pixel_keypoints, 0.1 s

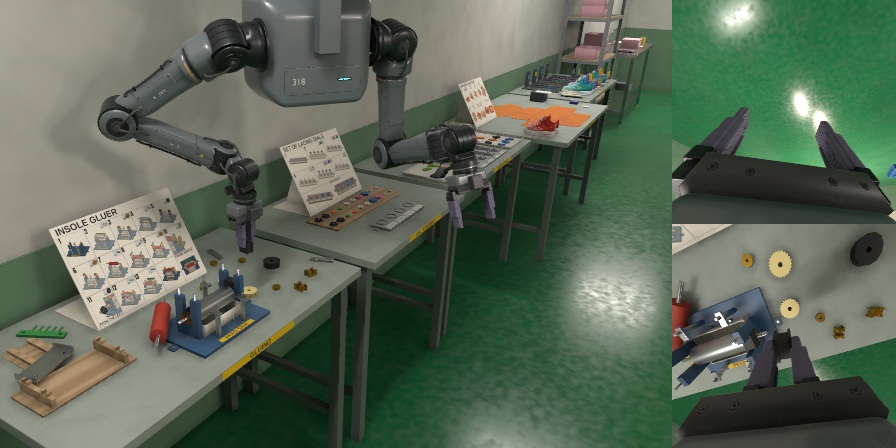R -260 50 1749, -2 92 38, 65 -27 71, 22. L 360 -14 1573, 21 97 11, 89 -24 38, 94. Base. Camera 908, 2 -92 -38

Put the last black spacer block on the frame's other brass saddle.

R399468479397530481405525477 L628423500 B500500500
